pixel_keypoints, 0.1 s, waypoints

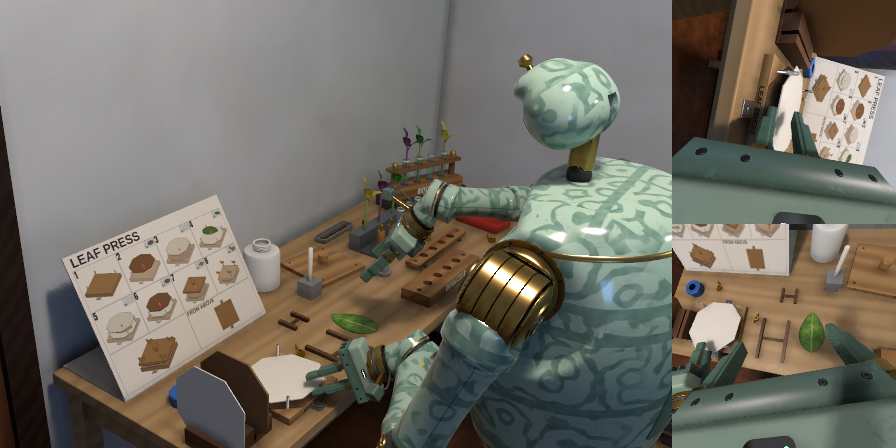R 79 83 1602, -64 61 46, 26 -40 88, 110. L -39 308 1457, -91 32 28, -36 -92 -13, 22. Base. Camera 1759, 4 -91 -42

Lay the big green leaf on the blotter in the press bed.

R574505500529577500542537500 L543715493483725493491754493 B500500500
